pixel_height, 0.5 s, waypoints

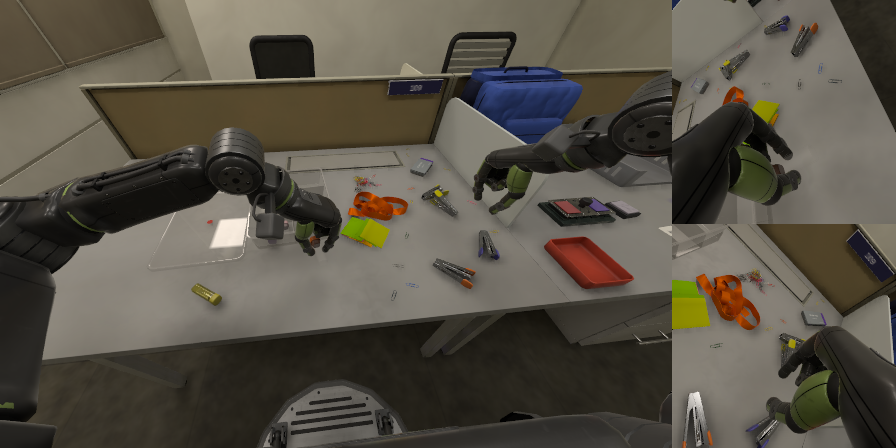R 290 280 332, 0 100 0, -27 0 96, 14, tips 15 27 124, 15 67 125, 6 44 74, -10 40 66, -21 39 60. L -33 349 273, -5 100 -2, -93 -6 -37, 6, tips 15 -30 124, 16 -59 126, 6 -44 68, -10 -40 60, -21 -40 54. Base. Head -6 46. Camera 441, 0 72 70, 100 0 0

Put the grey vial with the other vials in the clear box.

R486200161500500500499t500500500i500499500m500499500r500500499l500500500 L268213106495520518494t502487496i502513496m500500496r499498497l500499497 B500500500 E500500
